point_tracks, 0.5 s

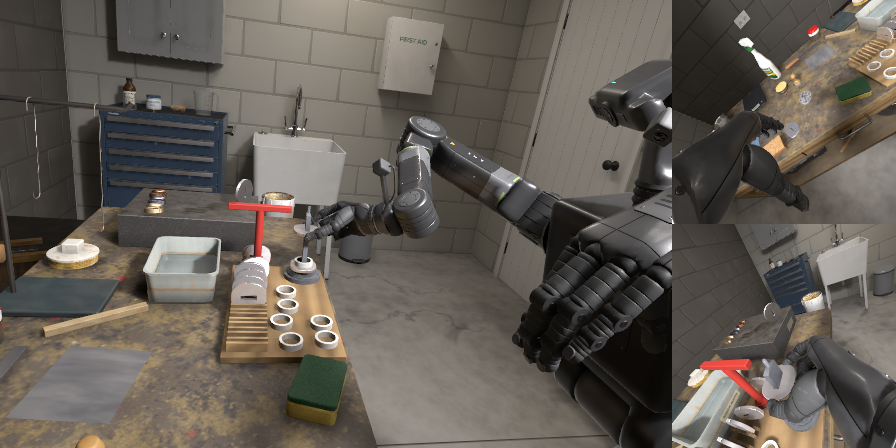R -53 11 873, -92 40 1, -14 -35 93, 36, tips 15 12 124, 15 81 125, 7 45 63, -10 43 56, -22 42 50. L 210 93 349, -12 94 32, 98 6 19, 96, tips 15 12 123, 21 -106 124, 4 -106 125, -13 -107 122, -28 -104 102. Base. Camera 411, 12 -94 -32
0: (363.0, 204.5, 0.872)
1: (310.2, 233.2, 0.847)
2: (307.9, 223.5, 0.899)
3: (0.015, 0.012, 0.124)
4: (0.015, 0.081, 0.125)
5: (0.007, 0.045, 0.063)
6: (-0.010, 0.043, 0.056)
7: (-0.022, 0.042, 0.050)
10: (643.8, 196.2, 0.311)
11: (652.7, 338.5, 0.360)
12: (528.8, 336.9, 0.338)
13: (0.015, 0.012, 0.123)
14: (0.021, -0.106, 0.124)
15: (0.004, -0.106, 0.125)
16: (-0.013, -0.107, 0.122)
17: (-0.028, -0.104, 0.102)
base: (0.000, 0.000, 0.000)

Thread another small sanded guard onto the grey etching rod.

0: (358.7, 232.4, 0.891)
1: (306.7, 259.6, 0.873)
2: (305.2, 251.5, 0.911)
3: (0.016, 0.031, 0.122)
4: (0.017, 0.063, 0.123)
6: (-0.011, 0.042, 0.056)
10: (643.6, 196.5, 0.311)
11: (652.5, 338.8, 0.360)
12: (528.6, 337.2, 0.338)
